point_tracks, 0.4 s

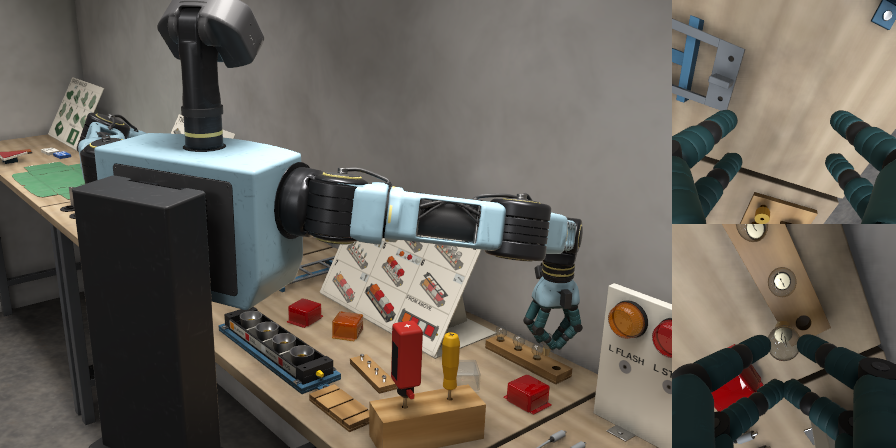R 425 228 1513, 1 95 33, 99 -6 14, 18, tips 18 -17 130, 19 17 130, -19 6 127, -19 -6 127. L -264 84 1901, 0 94 33, -53 28 -80, 66, tips 19 41 130, 19 -42 131, -19 -41 131, -19 41 131. Base. Camera 1666, -1 -94 -33
0: (556.0, 282.7, 1.474)
1: (541.8, 339.6, 1.511)
2: (560.1, 338.1, 1.516)
3: (0.018, -0.017, 0.130)
4: (0.019, 0.017, 0.130)
5: (-0.019, 0.006, 0.127)
6: (-0.019, -0.006, 0.127)
10: (225.7, 211.0, 1.862)
11: (216.8, 262.8, 1.867)
12: (239.2, 251.8, 1.936)
13: (0.019, 0.041, 0.130)
14: (0.019, -0.042, 0.131)
15: (-0.019, -0.041, 0.131)
16: (-0.019, 0.041, 0.131)
base: (0.000, 0.000, 0.000)

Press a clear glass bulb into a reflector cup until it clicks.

0: (496.6, 276.4, 1.479)
1: (487.9, 333.6, 1.514)
2: (497.9, 331.5, 1.522)
3: (0.019, -0.005, 0.125)
4: (0.019, -0.002, 0.123)
5: (-0.019, -0.002, 0.123)
6: (-0.019, 0.002, 0.123)
10: (225.6, 211.1, 1.862)
11: (216.7, 262.9, 1.867)
12: (239.2, 251.8, 1.936)
14: (0.019, -0.043, 0.130)
15: (-0.019, -0.042, 0.131)
16: (-0.019, 0.042, 0.131)
